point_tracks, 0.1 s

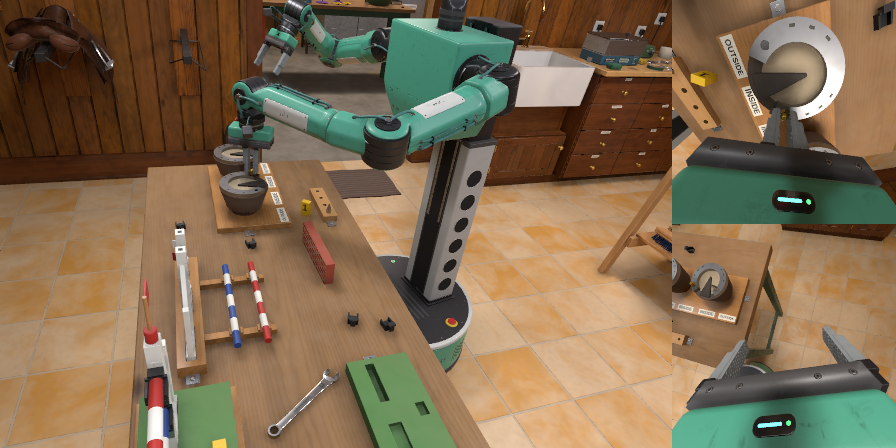R -234 -537 1575, -52 85 12, -63 -47 62, 110. L -230 -152 1259, -10 83 55, -99 -15 6, 12. Base. Camera 698, 9 -83 -55
0: (284.0, 33.6, 1.561)
1: (276.9, 70.3, 1.535)
2: (256.2, 60.3, 1.615)
10: (250.3, 125.7, 1.193)
11: (244.7, 166.5, 1.260)
12: (256.2, 168.2, 1.258)
base: (0.000, 0.000, 0.000)

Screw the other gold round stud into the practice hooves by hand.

0: (284.1, 33.5, 1.560)
1: (277.0, 70.3, 1.535)
2: (256.3, 60.3, 1.615)
10: (250.3, 125.7, 1.193)
11: (247.9, 166.3, 1.262)
12: (253.4, 168.7, 1.254)
